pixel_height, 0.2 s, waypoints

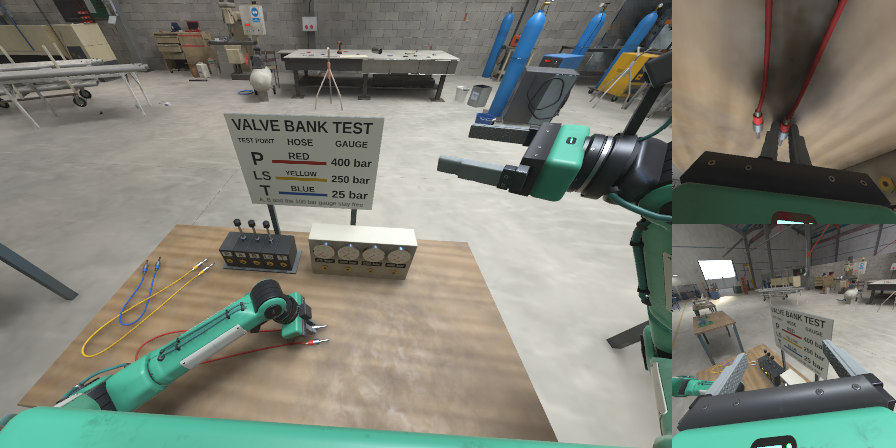R 188 141 316, -74 13 66, 65 -8 75, 110. L -74 683 278, 41 91 6, -15 1 99, 14. Base. Camera 705, 0 68 73, 100 0 0

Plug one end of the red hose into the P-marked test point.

R464145564 L308322049500500500486 B500500500
